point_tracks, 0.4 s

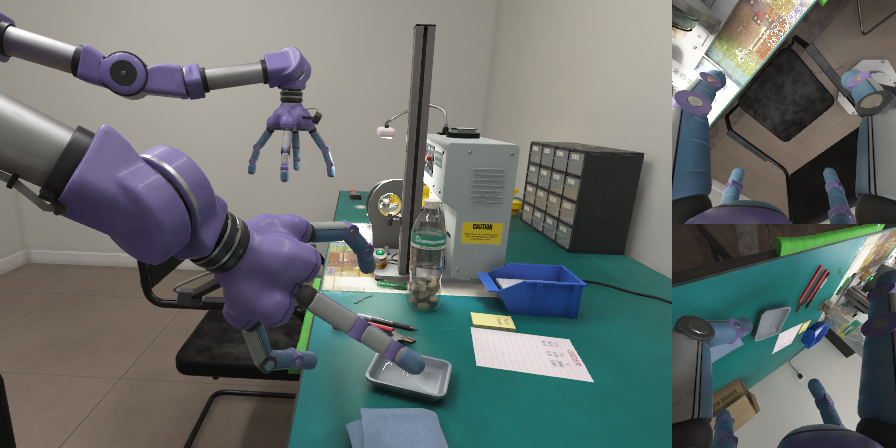R 0 110 554, 59 47 65, 53 -84 13, 119, tips 0 -70 179, 141 0 162, 0 68 179, -141 0 162. L -124 -149 1203, -3 97 25, -5 25 -97, 195, tips 0 110 179, 110 0 179, 0 -110 179, -110 0 179. Camera 1140, 3 -97 -25
0: (270.2, 271.1, 0.476)
1: (305.7, 356.6, 0.545)
2: (363.1, 262.7, 0.563)
3: (0.000, -0.070, 0.179)
4: (0.141, 0.000, 0.162)
5: (0.000, 0.068, 0.179)
6: (-0.141, 0.000, 0.162)
10: (290.5, 124.7, 1.172)
11: (283.9, 174.7, 1.099)
12: (295.7, 164.4, 1.307)
13: (0.000, 0.110, 0.179)
14: (0.110, 0.000, 0.179)
15: (0.000, -0.110, 0.179)
16: (-0.110, 0.000, 0.179)

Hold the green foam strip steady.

0: (248.3, 288.0, 0.504)
1: (303.3, 353.3, 0.577)
2: (351.8, 276.6, 0.560)
3: (0.000, -0.062, 0.178)
4: (0.146, 0.000, 0.158)
5: (0.000, 0.061, 0.179)
6: (-0.146, 0.000, 0.158)
10: (290.1, 124.6, 1.183)
11: (283.7, 174.0, 1.110)
12: (295.4, 163.9, 1.318)
